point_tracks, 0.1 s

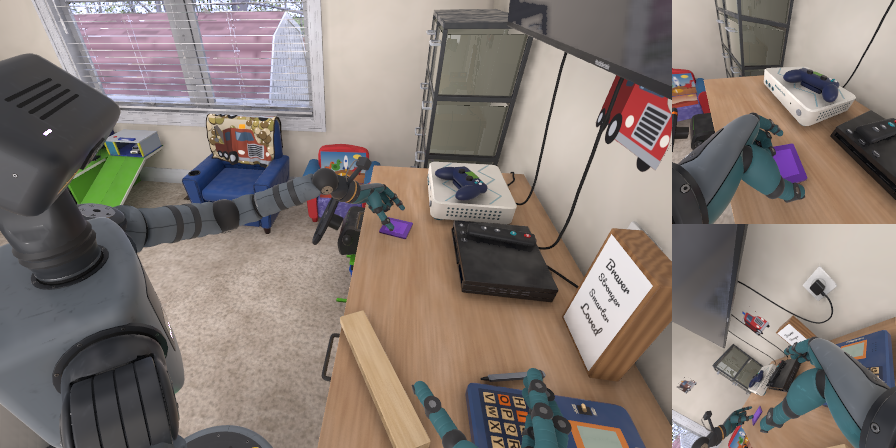R 148 170 347, -4 -58 81, 100 -10 -2, 96, tips 15 -12 123, 21 106 124, 4 106 125, -13 107 122, -28 104 102. L 158 -22 884, 67 73 15, -42 54 -73, 58, tips 15 3 124, 15 -97 126, 6 -44 74, -10 -40 66, -21 -39 59. Camera 548, -2 -81 -58
0: (540.4, 545.1, 0.249)
1: (422.1, 392.0, 0.348)
2: (534.4, 382.5, 0.345)
3: (0.015, -0.012, 0.123)
4: (0.021, 0.106, 0.124)
5: (0.004, 0.106, 0.125)
6: (-0.013, 0.107, 0.122)
7: (-0.028, 0.104, 0.102)
10: (364.9, 180.8, 0.866)
11: (390.3, 222.6, 0.856)
12: (398.8, 207.2, 0.913)
13: (0.015, 0.003, 0.124)
14: (0.015, -0.097, 0.126)
15: (0.006, -0.044, 0.074)
16: (-0.010, -0.040, 0.066)
17: (-0.021, -0.039, 0.059)

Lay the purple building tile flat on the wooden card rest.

0: (540.3, 545.4, 0.249)
1: (422.0, 392.2, 0.348)
2: (534.4, 382.5, 0.345)
10: (365.3, 182.6, 0.875)
11: (390.3, 224.0, 0.865)
12: (398.9, 208.7, 0.921)
14: (0.015, -0.096, 0.126)
